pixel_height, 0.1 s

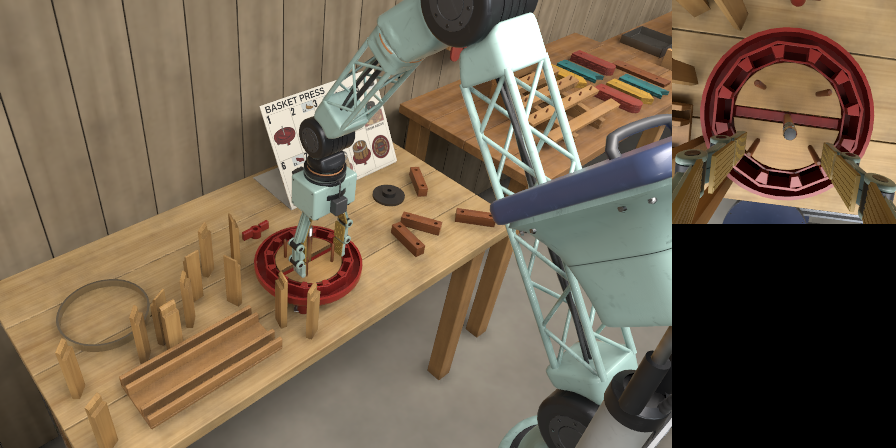R 21 988 1049, 0 100 0, 76 0 65, 106. Base. Camera 1096, 4 64 76, 100 -6 0

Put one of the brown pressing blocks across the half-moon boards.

R319254112500500500500
